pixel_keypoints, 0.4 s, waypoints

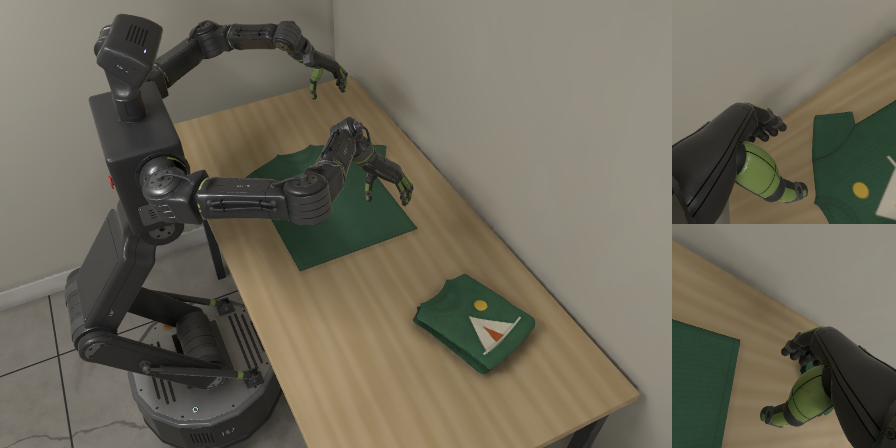R 131 -71 1608, 0 81 59, 100 -2 2, 75, tips 15 4 125, 21 92 126, 4 95 125, -12 93 122, -28 94 107. L -24 -394 1820, 4 71 70, -91 31 -27, 75, tips 15 -4 125, 21 -93 126, 4 -94 125, -12 -93 122, -28 -94 107. Base. Camera 1261, -3 -71 -71

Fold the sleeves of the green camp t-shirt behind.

R550414524535472525563465531t500506500i500495500m500491500r500491500l501491502 L488277540477333539501323537t500495500i500508500m500509500r500509500l501509502 B500500500
